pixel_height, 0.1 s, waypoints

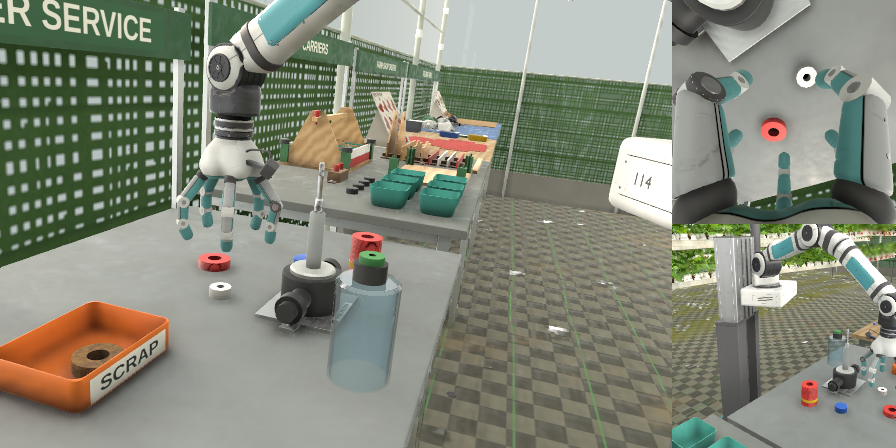R -149 259 844, 0 100 -1, -98 0 19, 117, tips 0 -67 147, 64 -20 147, 39 54 147, -39 54 147, -64 -21 147. Base. Camera 353, 2 27 96, 100 -9 0

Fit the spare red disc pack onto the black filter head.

R234229086501498500501t500500500i501500500m500501500r500500500l499500500 B500500500
